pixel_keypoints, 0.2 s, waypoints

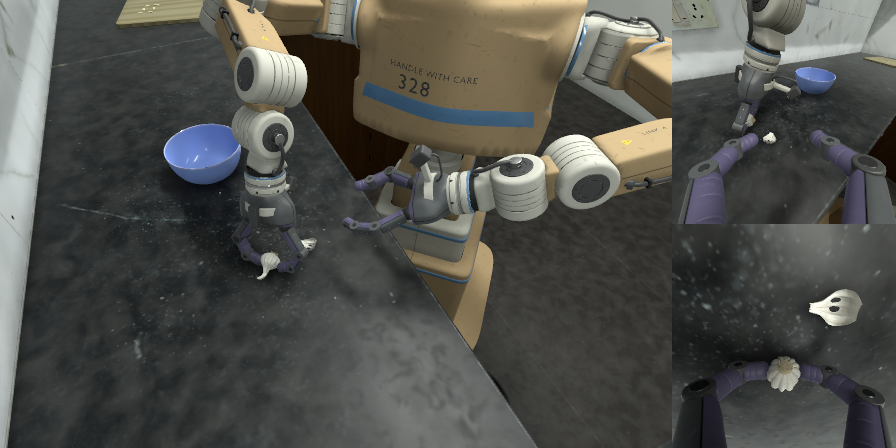R -109 74 697, -3 86 51, 92 23 -33, 28, tips 0 -23 130, 0 22 131. L 33 -32 655, -88 7 48, 26 -77 58, 60, tips 0 39 146, 0 -38 146. Camera 1401, -2 -68 -73

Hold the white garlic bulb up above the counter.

R431470500423559499446569501t500500499i500497498 L595457500t500500500i500500500
